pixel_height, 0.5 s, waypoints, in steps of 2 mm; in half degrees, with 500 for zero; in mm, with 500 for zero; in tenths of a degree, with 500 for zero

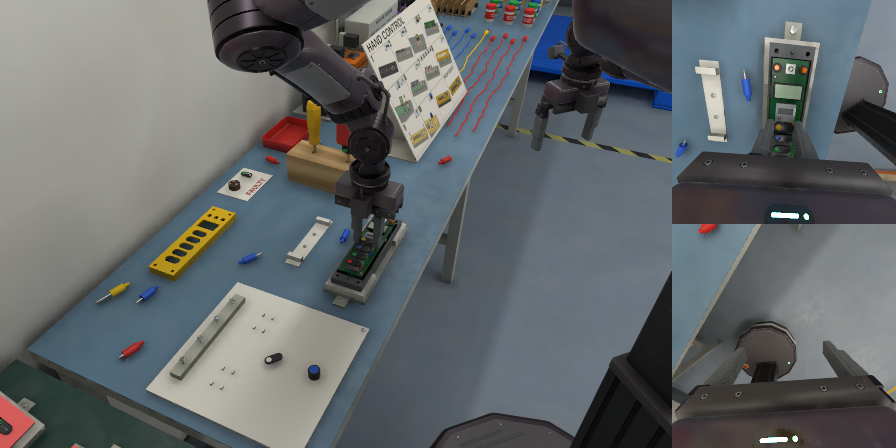R 446 558 957, 0 100 0, 94 0 33, 110. L 52 653 770, 0 100 0, 90 0 -43, 28. Base. Camera 1493, -1 63 78, 100 1 0

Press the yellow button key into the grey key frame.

R561137467 L367239416500500500473
